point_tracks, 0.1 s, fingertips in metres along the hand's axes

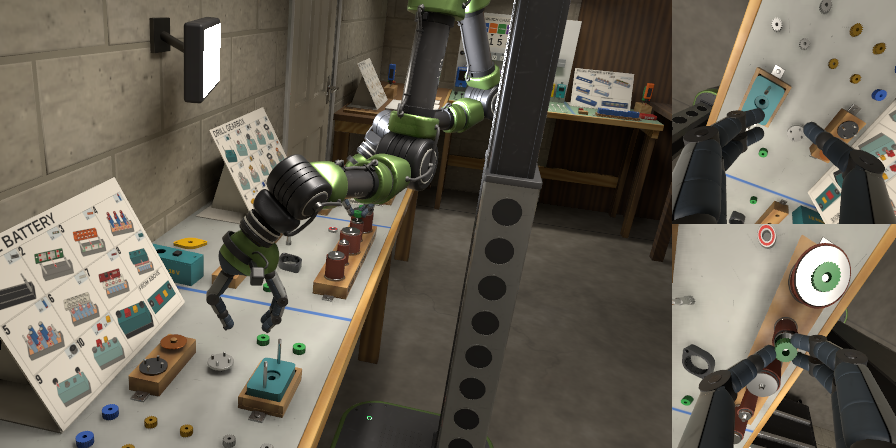R 56 -36 1578, -8 93 36, 94 -4 33, 15, tips 0 -16 145, 12 16 146, -12 15 146. L -141 153 944, -8 93 36, -98 0 -21, 43, tips 0 30 145, 12 -29 146, -12 -29 147. Base. Camera 648, 8 -93 -36
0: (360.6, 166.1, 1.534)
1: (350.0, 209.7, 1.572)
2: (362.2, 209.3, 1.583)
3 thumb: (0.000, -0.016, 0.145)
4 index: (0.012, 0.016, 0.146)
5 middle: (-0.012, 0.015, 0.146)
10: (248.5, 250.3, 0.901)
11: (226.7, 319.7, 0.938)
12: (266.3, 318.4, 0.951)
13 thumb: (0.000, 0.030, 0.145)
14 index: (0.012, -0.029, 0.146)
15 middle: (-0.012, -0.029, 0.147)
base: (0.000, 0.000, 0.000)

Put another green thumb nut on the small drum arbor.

0: (360.1, 168.0, 1.536)
1: (352.1, 211.5, 1.576)
2: (359.2, 211.2, 1.582)
3 thumb: (0.000, -0.002, 0.139)
4 index: (0.012, 0.004, 0.142)
5 middle: (-0.012, 0.003, 0.142)
10: (248.3, 250.4, 0.901)
11: (226.6, 319.8, 0.938)
12: (266.2, 318.5, 0.951)
